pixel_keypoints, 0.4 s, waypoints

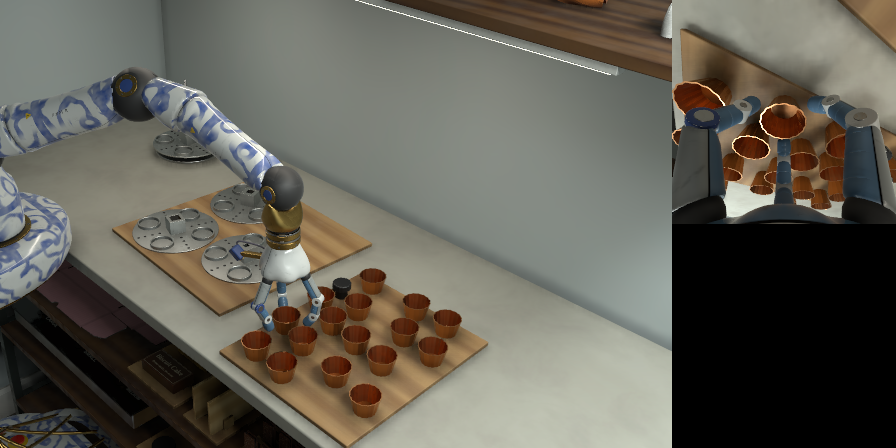R -89 164 1456, 1 89 45, 74 -31 59, 61, tips 0 -38 146, 33 19 146, -34 19 146. Base. Camera 917, 4 -86 -50

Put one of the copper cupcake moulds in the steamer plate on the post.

R448548500437643504463625496t500512500i490494500m510494500 B500500500
